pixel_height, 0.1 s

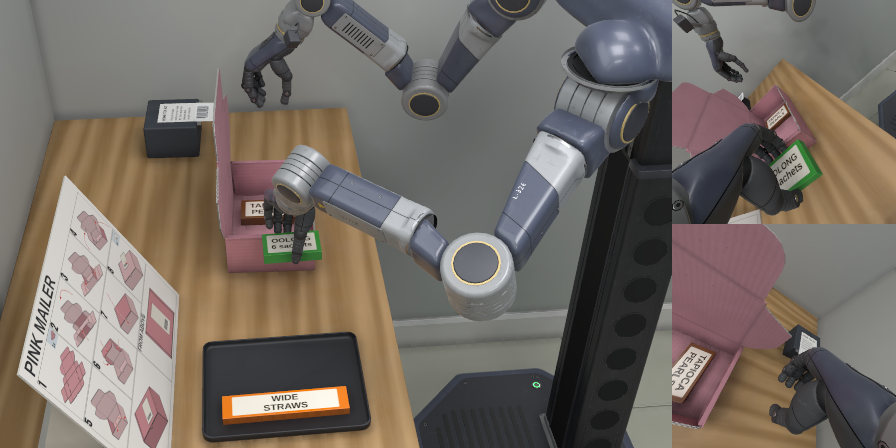R -119 907 1586, 15 99 1, -98 14 14, 33, tips 15 23 124, 21 71 125, 4 70 125, -12 71 121, -27 74 109. L -62 956 1200, -12 99 -2, 8 -1 -100, 52, tips 16 -11 125, 21 -78 126, 4 -78 126, -12 -77 121, -27 -74 109. Base. Camera 1080, 0 61 79, 100 -1 0

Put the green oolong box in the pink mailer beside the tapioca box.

R271098173500500500501t500500500l500500500 L288225125500501500486t500479497i500513498m500507499r500503500l500500500 B500500500
